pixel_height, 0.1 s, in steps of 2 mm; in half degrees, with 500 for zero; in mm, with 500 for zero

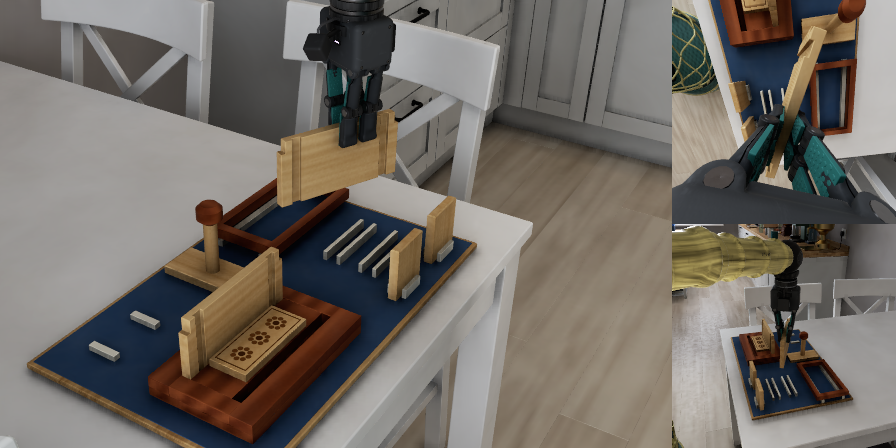R 29 497 1042, -1 100 0, -56 -1 83, 12. Camera 1448, 1 52 85, 100 -2 0

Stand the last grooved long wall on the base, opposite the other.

R342137476499540500488
